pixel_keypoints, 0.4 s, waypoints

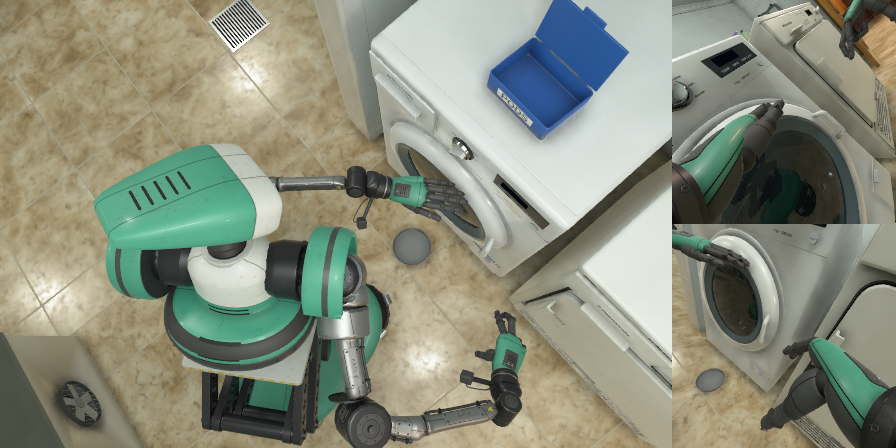R 388 280 1304, -8 -12 99, 47 -88 -7, 96, tips 15 -11 123, 23 104 125, 6 105 125, -10 41 66, -21 39 60. L 254 -54 1373, 67 13 73, -72 -11 68, 30, tips 55 -104 74, 27 -143 97, 4 -154 102, -15 -145 98, -35 -123 86. Camera 1904, -15 -22 -97

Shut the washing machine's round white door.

R671689501640693501663634501t500500500i500500500m500500500r500500500l500500500 L569454499587466498601467503t501499500i500500500m501501500r488499497l484501497
